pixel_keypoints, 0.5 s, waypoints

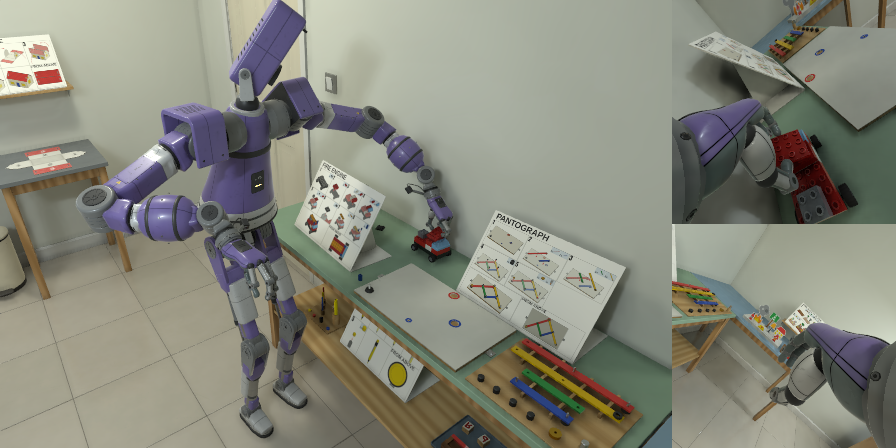R -173 163 1135, 23 96 14, 69 -6 -73, 42, tips 15 18 124, 24 75 125, 6 76 125, -10 40 66. L 376 37 1778, 0 87 49, -54 -41 73, 27, tips 16 -19 107, 16 -76 107, 6 -45 62, -10 -43 55. Base. Camera 981, -1 -87 -48

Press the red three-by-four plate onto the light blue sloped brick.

R414529500420600498433602502t500500500i500500500r500500500 L603478507596517502602523508t501495499i501506498m500500500r500500500 B500500500
